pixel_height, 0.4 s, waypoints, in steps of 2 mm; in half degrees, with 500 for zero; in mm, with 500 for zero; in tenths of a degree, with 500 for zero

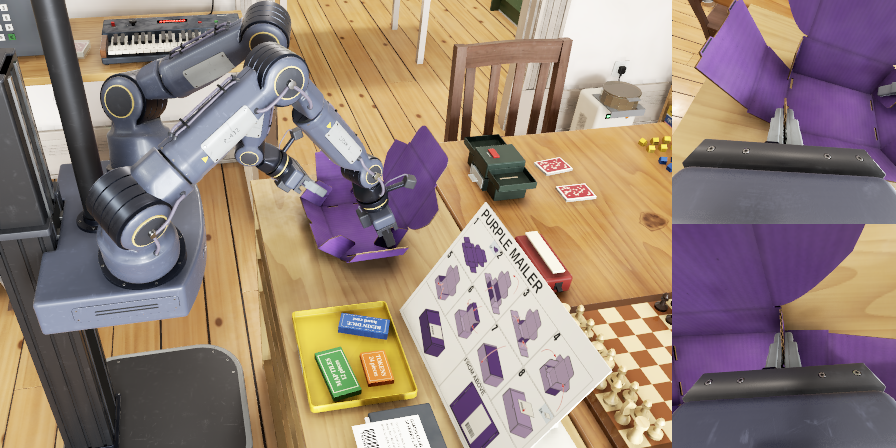R 152 965 1175, 34 94 11, 27 1 -96, 2. L -9 955 1349, 74 65 17, 34 -14 -93, 2. Base. Camera 1764, 2 62 79, 100 -3 0

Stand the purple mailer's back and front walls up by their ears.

R387239398501502493498 L327192402494507550498 B500500500
